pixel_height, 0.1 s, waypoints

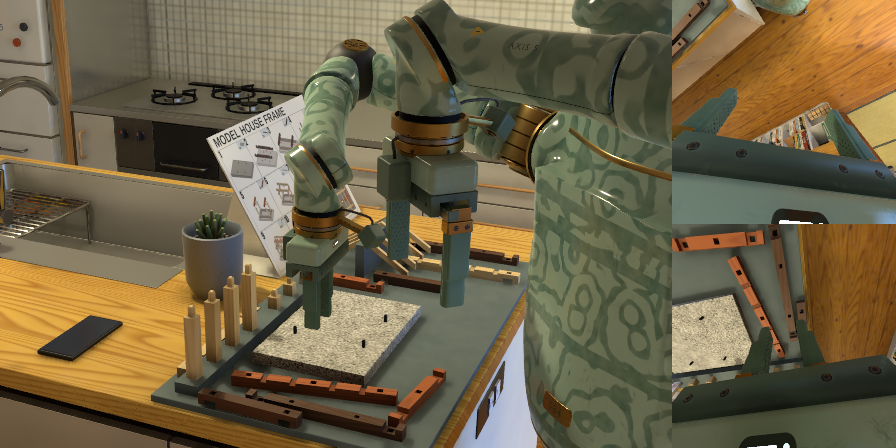R -20 558 1165, 0 100 1, -35 1 -93, 31. L 87 353 837, 0 100 0, 35 0 -94, 110. Base. Camera 732, 0 34 94, 100 -1 0

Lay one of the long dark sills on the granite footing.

R320334145499496500500 L422268379 B500500500
